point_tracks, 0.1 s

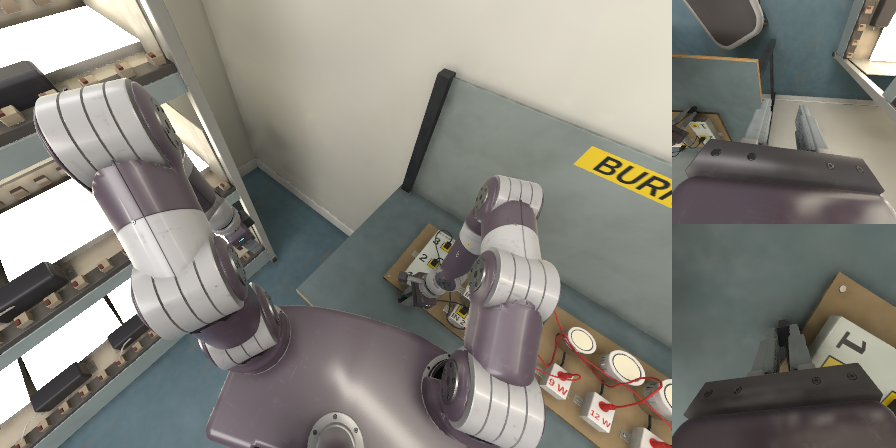R 233 247 870, -30 50 81, 5 -84 54, 18. L -231 49 719, 16 41 90, -65 -64 41, 36. Base. Camera 895, 0 -54 -84
0: (426.6, 286.8, 0.773)
1: (406.1, 303.6, 0.860)
2: (404.9, 292.1, 0.881)
10: (227.6, 222.9, 0.612)
11: (245.4, 234.4, 0.731)
12: (255.9, 248.1, 0.708)
base: (0.000, 0.000, 0.000)

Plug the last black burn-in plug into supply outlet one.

0: (426.6, 286.8, 0.773)
1: (406.0, 302.8, 0.861)
2: (405.0, 292.9, 0.879)
10: (227.6, 222.9, 0.612)
11: (245.4, 234.4, 0.731)
12: (255.9, 248.0, 0.708)
